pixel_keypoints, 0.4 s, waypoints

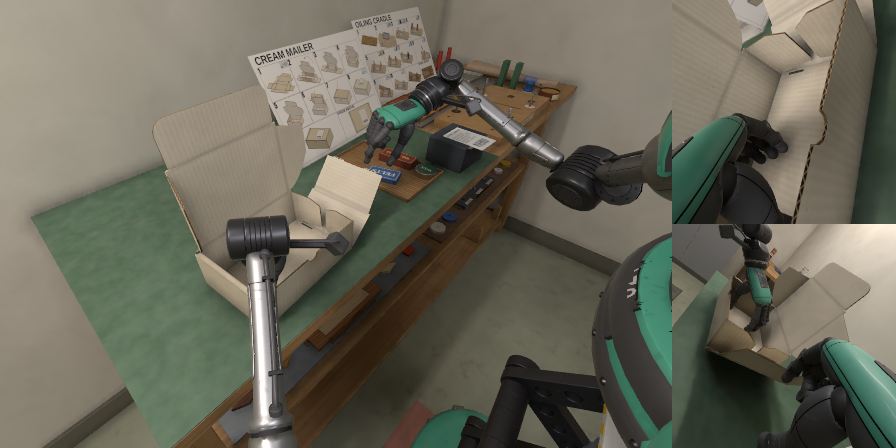R 95 -142 718, -37 79 48, -76 4 -65, 38, tips 15 9 125, 15 81 126, 6 44 74, -10 40 66, -21 39 59. L -117 93 599, -15 75 65, 11 66 -74, 70, tips 13 -2 124, 20 -86 125, 4 -88 125, -12 -89 121, -28 -91 108. Base. Camera 477, -1 -76 -65

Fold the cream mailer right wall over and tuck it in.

R570330504551410497536406504t500505499i500491500m500500500r500500500l500500500 L437516524434616522436562515t502497501i501499500m500500500r500500500l500499500 B500500500
